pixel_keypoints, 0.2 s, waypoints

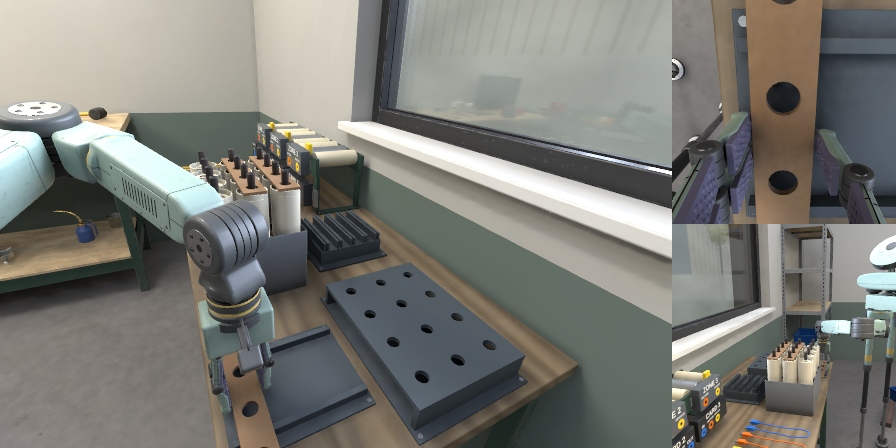R -133 233 461, -5 90 44, 89 -16 42, 46. Base. Camera 403, 5 -90 -44

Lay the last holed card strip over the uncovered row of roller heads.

R401643500387747503429725497 B500500500
